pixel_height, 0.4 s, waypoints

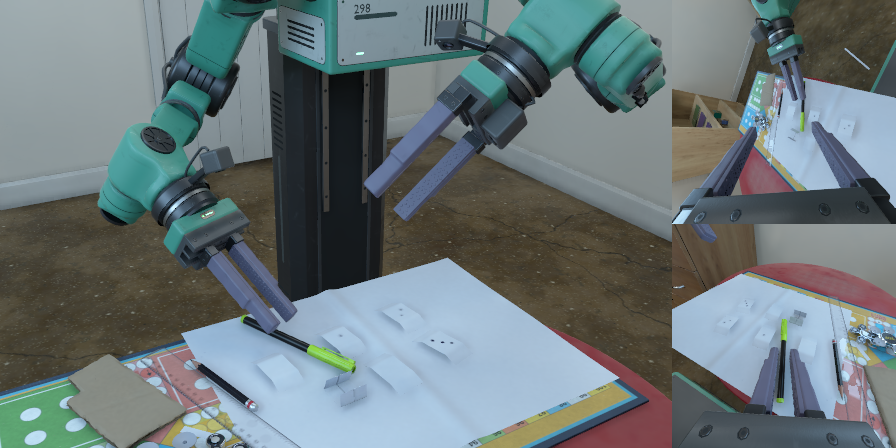R -63 395 602, 65 56 -51, -61 0 -79, 16. L 55 257 596, -69 69 -22, 37 60 71, 80. Camera 430, 0 43 90, 100 0 0

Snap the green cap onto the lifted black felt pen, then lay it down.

R244261083500500500534 L394194173500500500500
